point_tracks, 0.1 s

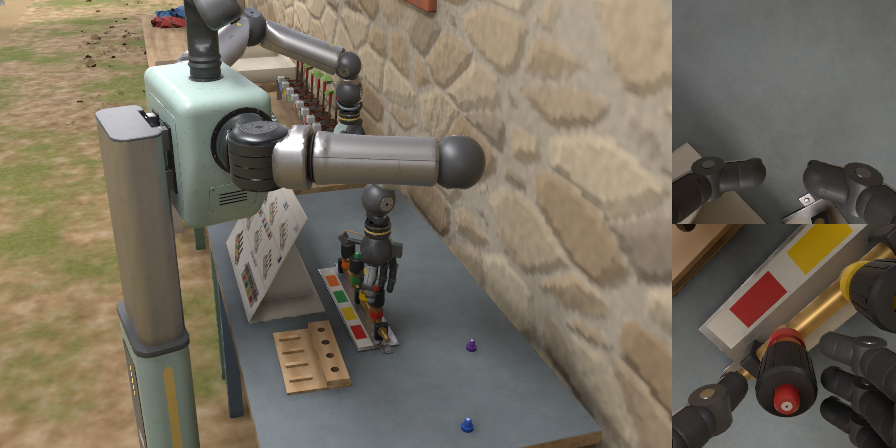R 93 154 1670, 0 90 44, 39 -41 82, 45, tips 0 -32 145, 23 30 147, 0 31 147, -23 30 146. L 40 -157 2098, 1 89 45, 91 17 -37, 20, tips 0 20 129, 23 -102 129, 0 -18 130, -23 -102 129. Base. Camera 1006, 0 -89 -45
0: (376.4, 243.6, 1.617)
1: (370.3, 296.5, 1.643)
2: (380.0, 282.9, 1.696)
3: (0.000, -0.032, 0.145)
4: (0.023, 0.030, 0.147)
5: (0.000, 0.031, 0.147)
6: (-0.023, 0.030, 0.146)
10: (348.6, 129.5, 2.044)
11: (355.0, 169.8, 2.091)
12: (342.4, 167.8, 2.105)
13: (0.000, 0.020, 0.129)
14: (0.023, -0.102, 0.129)
15: (0.000, -0.018, 0.130)
16: (-0.023, -0.102, 0.129)
base: (0.000, 0.000, 0.000)

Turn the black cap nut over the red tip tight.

0: (377.1, 243.5, 1.616)
1: (377.9, 297.0, 1.640)
2: (374.6, 282.4, 1.698)
5: (0.000, 0.030, 0.147)
10: (348.6, 129.5, 2.044)
11: (355.1, 169.8, 2.091)
12: (342.3, 167.8, 2.106)
14: (0.023, -0.103, 0.129)
